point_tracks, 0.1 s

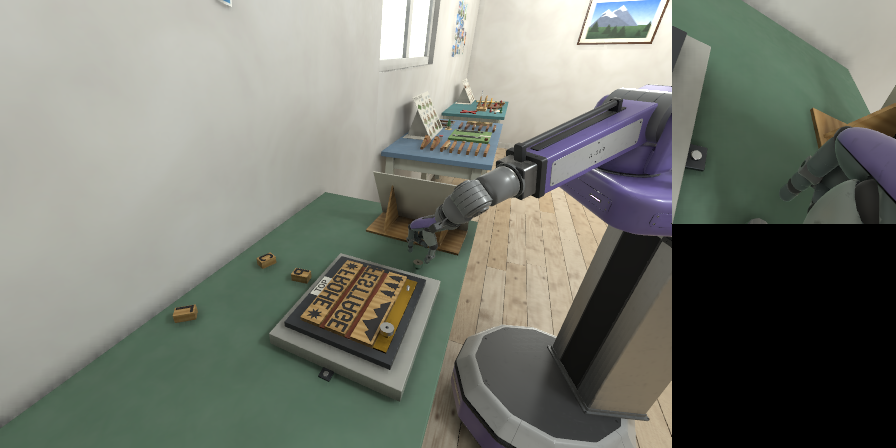R 226 80 867, 2 88 48, -54 -40 74, 24, tips 15 18 122, 15 79 123, 6 36 87, -9 32 78, -18 32 70. Base. Camera 536, -1 -88 -48
0: (422.9, 213.2, 0.809)
1: (423.8, 256.2, 0.850)
2: (411.9, 248.6, 0.883)
3: (0.015, 0.018, 0.122)
4: (0.015, 0.079, 0.123)
5: (0.006, 0.036, 0.087)
6: (-0.009, 0.032, 0.078)
7: (-0.018, 0.032, 0.070)
base: (0.000, 0.000, 0.000)

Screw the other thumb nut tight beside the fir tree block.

0: (422.3, 217.6, 0.815)
1: (423.1, 259.9, 0.857)
2: (411.6, 252.4, 0.889)
4: (0.015, 0.078, 0.123)
7: (-0.018, 0.032, 0.071)
